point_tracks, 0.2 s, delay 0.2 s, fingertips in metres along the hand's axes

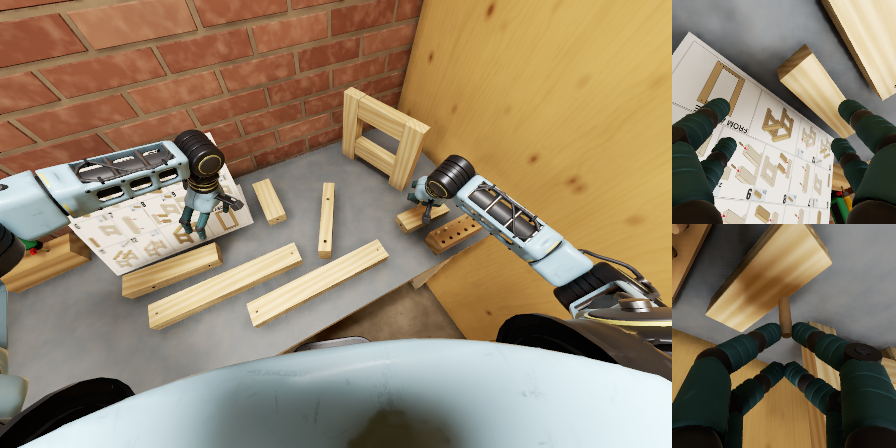R 260 -82 692, 13 6 99, -96 -26 14, 5, tips 18 -9 131, 19 13 132, -19 7 130, -19 -7 130. L -338 -14 618, -34 55 76, -27 72 -64, 84, tips 18 50 131, 19 -50 131, -19 -50 131, -19 50 131. Base. Camera 1449, 0 -51 -86
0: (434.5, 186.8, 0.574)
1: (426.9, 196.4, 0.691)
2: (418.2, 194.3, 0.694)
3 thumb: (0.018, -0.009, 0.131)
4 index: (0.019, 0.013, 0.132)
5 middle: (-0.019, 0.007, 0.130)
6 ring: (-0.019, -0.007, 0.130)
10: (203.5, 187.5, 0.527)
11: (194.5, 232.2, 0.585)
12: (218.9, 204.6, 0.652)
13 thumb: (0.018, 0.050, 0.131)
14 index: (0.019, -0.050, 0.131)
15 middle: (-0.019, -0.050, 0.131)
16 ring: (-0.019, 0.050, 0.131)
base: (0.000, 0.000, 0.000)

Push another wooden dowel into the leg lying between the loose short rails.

0: (389.7, 178.3, 0.588)
1: (388.2, 189.0, 0.706)
2: (381.7, 187.4, 0.709)
3 thumb: (0.018, -0.005, 0.130)
4 index: (0.020, 0.006, 0.129)
5 middle: (-0.019, 0.004, 0.129)
6 ring: (-0.019, -0.003, 0.129)
10: (203.3, 187.6, 0.527)
11: (194.3, 232.3, 0.585)
12: (218.8, 204.7, 0.652)
